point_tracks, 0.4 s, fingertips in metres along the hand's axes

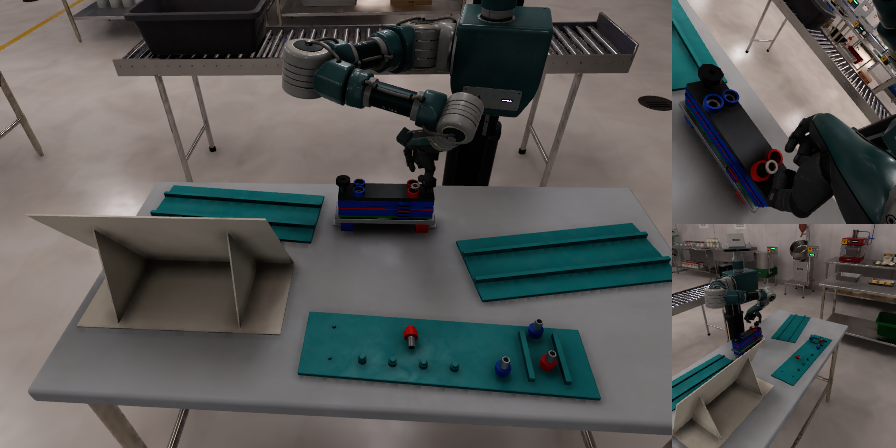R 184 -106 1034, 3 75 66, -33 -61 72, 16, tips 17 25 107, 17 69 108, 7 44 75, -10 40 66, -22 39 60. Base. Camera 751, -4 -75 -66
0: (421.3, 129.0, 0.956)
1: (420.0, 180.5, 1.022)
2: (412.7, 172.0, 1.047)
3 thumb: (0.017, 0.025, 0.107)
4 index: (0.017, 0.069, 0.108)
5 middle: (0.007, 0.044, 0.075)
6 ring: (-0.010, 0.040, 0.066)
7 little: (-0.022, 0.039, 0.060)
base: (0.000, 0.000, 0.000)

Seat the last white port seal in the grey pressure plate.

0: (420.1, 131.7, 0.960)
1: (419.2, 182.9, 1.026)
2: (412.1, 174.5, 1.051)
3 thumb: (0.017, 0.026, 0.107)
4 index: (0.017, 0.068, 0.108)
6 ring: (-0.010, 0.041, 0.066)
7 little: (-0.021, 0.039, 0.060)
